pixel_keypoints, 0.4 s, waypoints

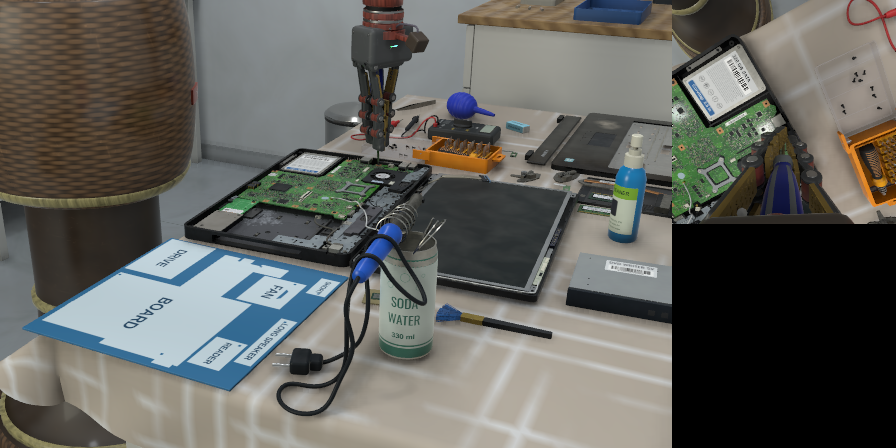R 70 -144 1362, -2 92 38, 76 -24 60, 11. Base. Camera 457, 1 -92 -39

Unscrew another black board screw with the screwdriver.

R545258499537367505549366494 B500500500
